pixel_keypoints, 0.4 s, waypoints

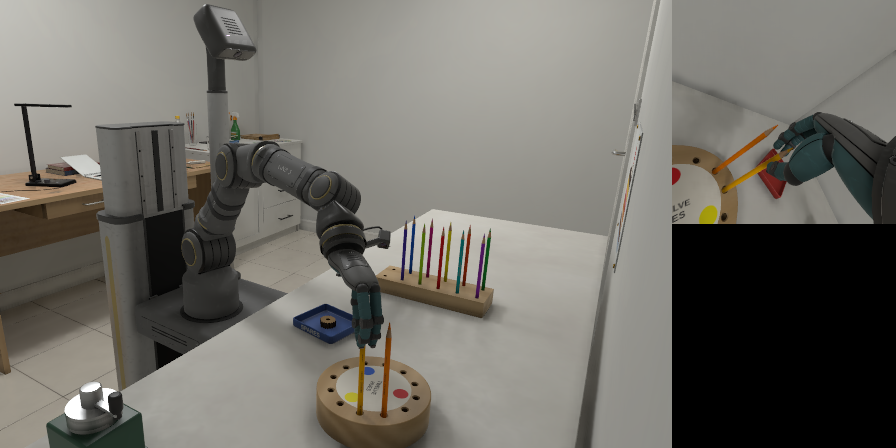R 35 146 621, 1 100 -1, 23 -1 -97, 18, tips 13 24 104, 20 54 105, 6 55 105. Base. Camera 1252, 3 -96 -28

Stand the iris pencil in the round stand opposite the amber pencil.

R527479503524613505533620498t500499500i499502500m500501500 B500500500
